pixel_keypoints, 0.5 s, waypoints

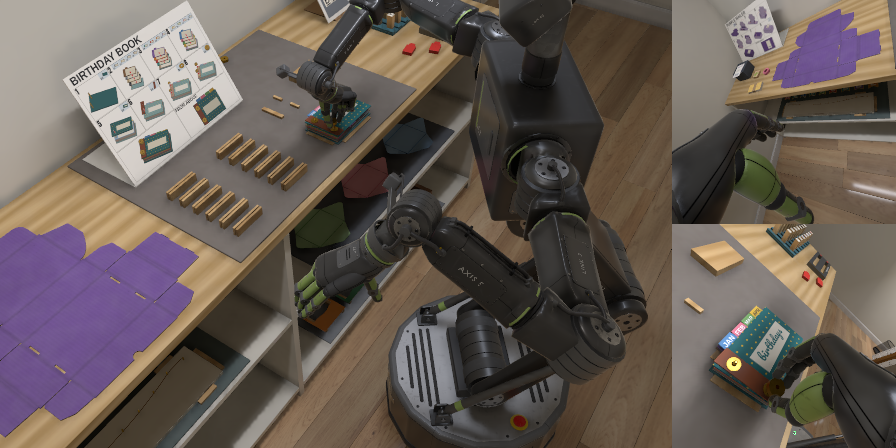R -6 -269 1788, 2 68 73, 51 -63 58, 16, tips 15 29 125, 24 61 126, 6 58 125, -10 43 56, -22 42 51. L 7 118 1115, 2 68 73, 100 -4 1, 96, tips 15 12 123, 21 -106 124, 4 -106 125, -13 -107 122, -28 -104 102. Base. Camera 1990, -2 -69 -73

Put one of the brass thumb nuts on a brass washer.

R497285501495346504499340499t501510497i499493498m500497498r500500500l501500500 L502535500539606500467610500 B500500500
